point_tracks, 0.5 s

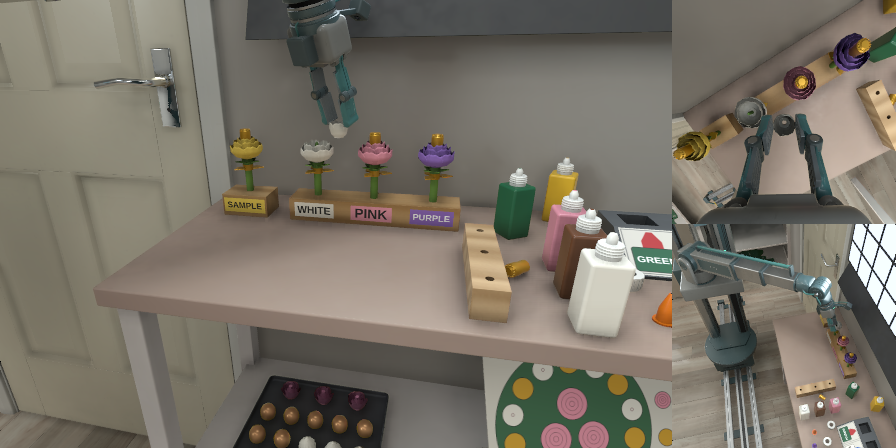R 4 -168 654, 24 77 59, 75 24 -61, 29. Base. Camera 1077, -1 -92 -38
0: (316.7, 31.0, 0.583)
1: (325.6, 111.4, 0.669)
2: (350.0, 114.0, 0.639)
base: (0.000, 0.000, 0.000)

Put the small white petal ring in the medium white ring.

0: (296.4, 37.9, 0.625)
1: (305.0, 112.9, 0.710)
2: (325.0, 114.4, 0.690)
